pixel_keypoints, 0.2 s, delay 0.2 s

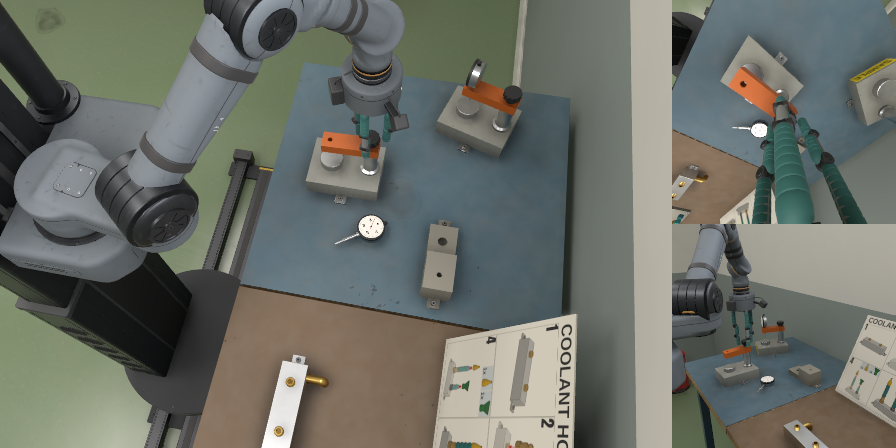R 67 -164 1102, 5 42 91, 31 -87 39, 46. Base. Camera 1074, -4 -43 -90

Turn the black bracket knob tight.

R534314500536386503531357497
